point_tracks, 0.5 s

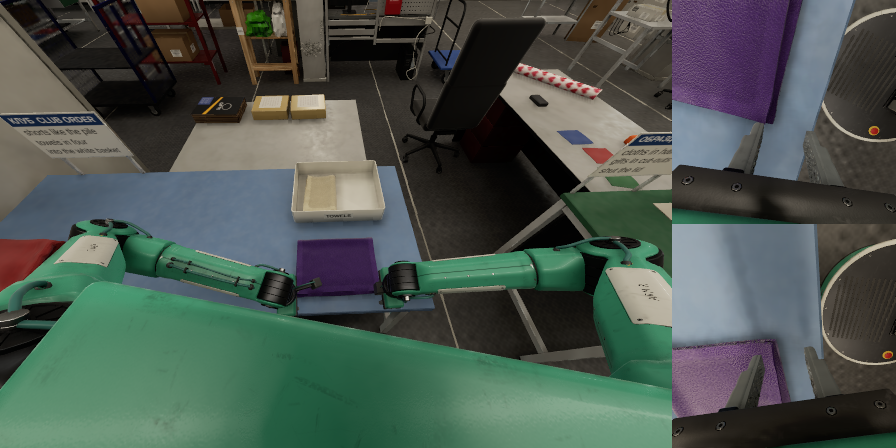R 150 228 735, -8 44 89, 6 90 -44, 45. L -132 243 720, 6 42 90, 10 90 -43, 45. Base. Head 10 55. Camera 783, 0 -57 -82
0: (391.9, 285.3, 0.628)
1: (379.1, 282.3, 0.750)
2: (382.1, 302.8, 0.721)
10: (284.3, 293.3, 0.612)
11: (294.3, 309.2, 0.707)
12: (293.9, 288.2, 0.734)
base: (0.000, 0.000, 0.000)
head: (0.176, 0.958)

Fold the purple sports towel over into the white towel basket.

0: (396.8, 276.8, 0.604)
1: (383.1, 278.5, 0.723)
2: (386.8, 299.2, 0.690)
10: (279.7, 285.5, 0.590)
11: (290.1, 306.4, 0.678)
12: (290.4, 285.1, 0.710)
